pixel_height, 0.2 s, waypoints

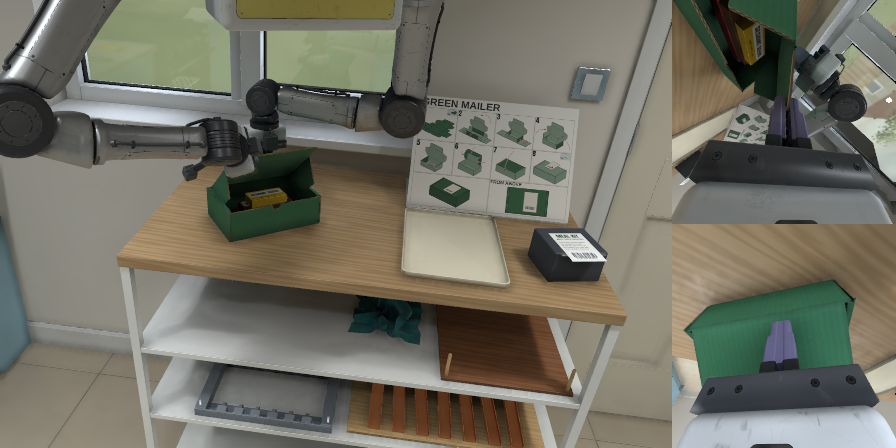R -145 545 1280, 0 100 0, 88 0 48, 0. L -160 452 1098, 16 49 85, -30 -80 52, 3. Base. Camera 659, 3 48 88, 100 -6 0

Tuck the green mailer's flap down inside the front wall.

R264166112499500500501 L249157201501500500497
